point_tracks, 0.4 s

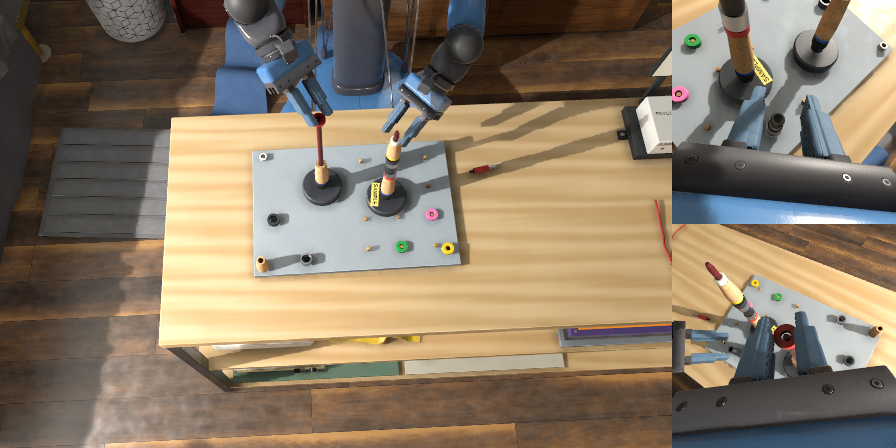R -32 -195 1124, 51 77 38, -75 61 -24, 24. L 127 -188 1325, -55 73 40, -69 -67 27, 37. Base. Camera 1290, 0 -37 -93
0: (280.4, 54.3, 1.078)
1: (326.1, 106.4, 1.129)
2: (307.4, 120.4, 1.118)
10: (430.6, 86.5, 1.277)
11: (385.7, 124.5, 1.333)
12: (405.2, 141.9, 1.317)
base: (0.000, 0.000, 0.000)

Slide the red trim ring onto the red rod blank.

0: (283.4, 75.7, 1.136)
1: (321.9, 128.1, 1.184)
2: (313.7, 134.2, 1.179)
10: (430.6, 86.7, 1.277)
11: (385.7, 124.7, 1.333)
12: (405.2, 142.1, 1.318)
